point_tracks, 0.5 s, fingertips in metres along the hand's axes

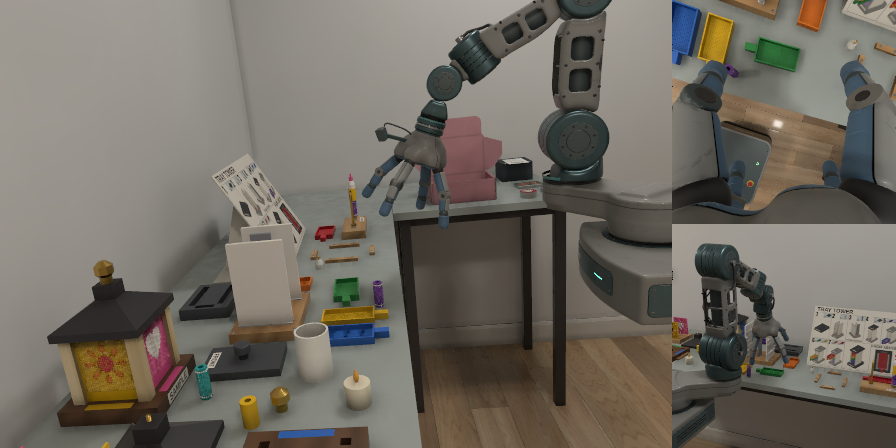R 147 -39 1100, -27 93 27, 52 -10 85, 160, tips 0 -93 157, 93 0 158, 0 93 158, -93 0 158. Base. Camera 431, -11 -96 -25
0: (421.0, 150.6, 1.068)
1: (385.1, 207.7, 1.024)
2: (419.5, 202.0, 1.177)
3 thumb: (0.000, -0.093, 0.157)
4 index: (0.093, 0.000, 0.158)
5 middle: (0.000, 0.093, 0.158)
6 ring: (-0.093, 0.000, 0.158)
base: (0.000, 0.000, 0.000)

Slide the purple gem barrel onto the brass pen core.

0: (427.4, 152.4, 1.040)
1: (386.9, 206.8, 0.990)
2: (422.5, 207.6, 1.143)
3 thumb: (0.000, -0.093, 0.158)
